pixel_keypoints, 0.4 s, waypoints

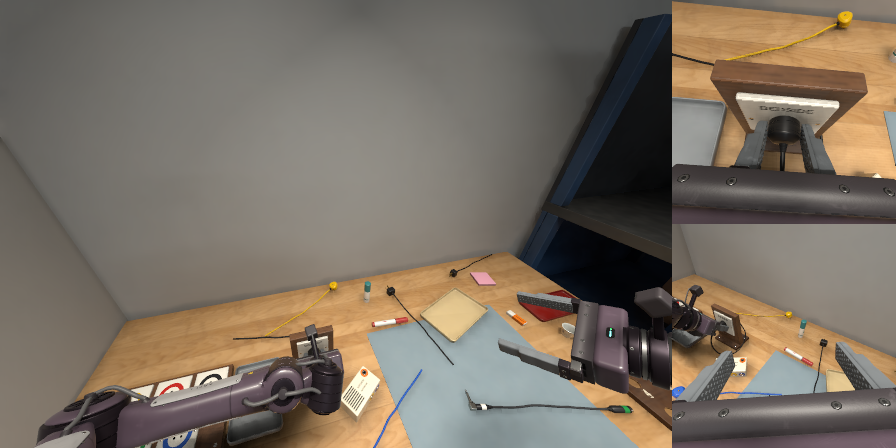R 325 173 402, -60 2 80, 69 -50 53, 110. L -59 363 616, -18 28 94, 97 -12 22, 35. Base. Camera 1526, 0 -87 -49

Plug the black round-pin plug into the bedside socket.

R788686500669686500688606500 L482718496492690503462702493 B500501500
